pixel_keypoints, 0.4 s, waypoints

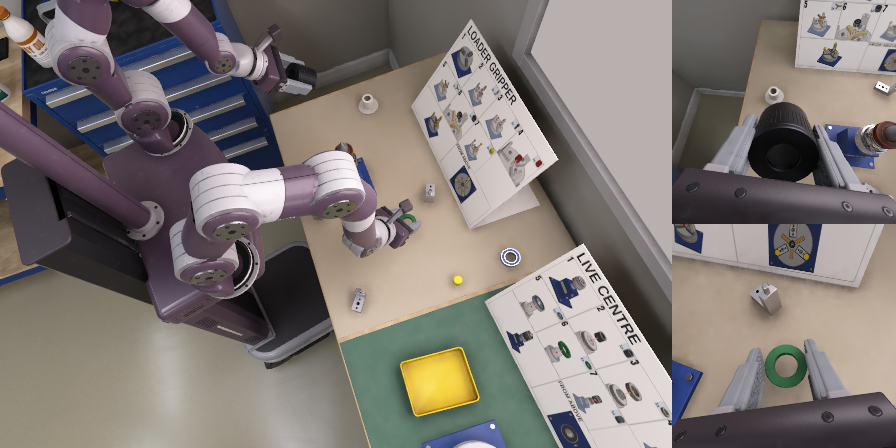R 185 -11 1095, 59 -20 78, 69 63 -36, 45. L -84 -355 1039, 71 -2 71, 29 92 -26, 58. Base. Camera 1085, -15 -37 -92

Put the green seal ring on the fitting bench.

R546514534563491528578511531 L424263500468298501460263499 B500500500
